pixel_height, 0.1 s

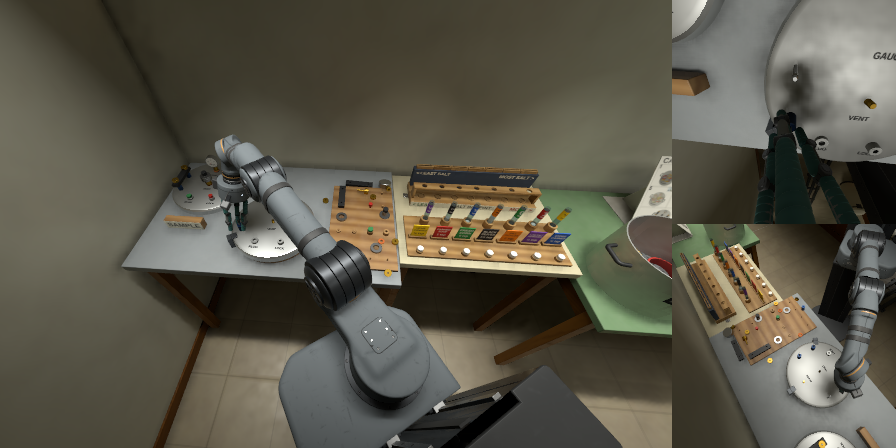R -363 750 601, -19 97 -17, 73 25 63, 35. Base. Head -28 51. Camera 832, 0 78 63, 100 0 0

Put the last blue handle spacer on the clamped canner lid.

R236222088500500500500 B500500500
